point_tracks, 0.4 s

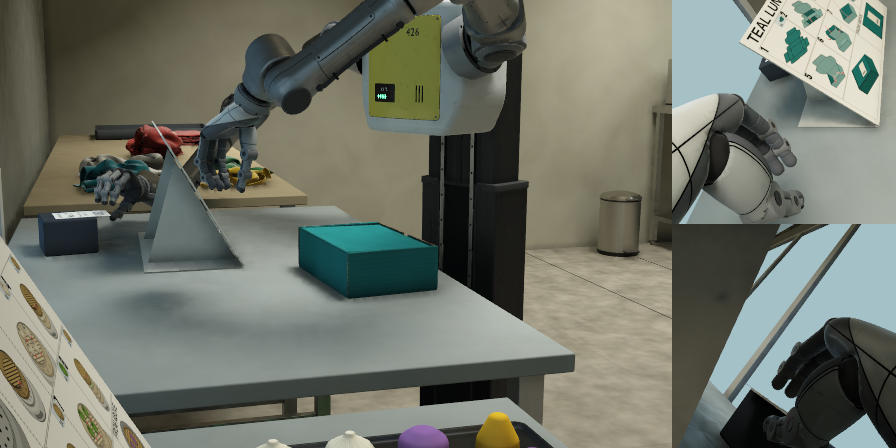R -497 -37 2008, -20 65 -73, -7 -75 -65, 27, tips 15 29 134, 24 72 135, 6 73 136, -11 74 132. L -181 -72 1569, 0 98 18, 81 11 -57, 24, tips 15 -31 134, 24 -70 135, 7 -71 135, -12 -71 131. Base. Camera 1182, 0 -98 -18
0: (131.4, 173.6, 2.096)
1: (114.0, 214.6, 2.024)
2: (109.1, 198.4, 1.993)
3: (0.015, 0.029, 0.134)
4: (0.024, 0.072, 0.135)
5: (0.006, 0.073, 0.136)
6: (-0.011, 0.074, 0.132)
10: (229.7, 112.0, 1.548)
11: (240.5, 182.5, 1.557)
12: (221.7, 180.5, 1.582)
13: (0.015, -0.031, 0.134)
14: (0.024, -0.070, 0.135)
15: (0.007, -0.071, 0.135)
16: (-0.012, -0.071, 0.131)
base: (0.000, 0.000, 0.000)

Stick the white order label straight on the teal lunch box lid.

0: (126.5, 175.5, 2.074)
1: (108.8, 217.0, 2.001)
2: (103.7, 200.6, 1.970)
5: (0.006, 0.072, 0.135)
6: (-0.011, 0.073, 0.132)
10: (229.5, 112.1, 1.548)
11: (240.4, 182.5, 1.557)
12: (221.6, 180.5, 1.582)
13: (0.015, -0.030, 0.135)
15: (0.007, -0.070, 0.135)
16: (-0.012, -0.072, 0.131)
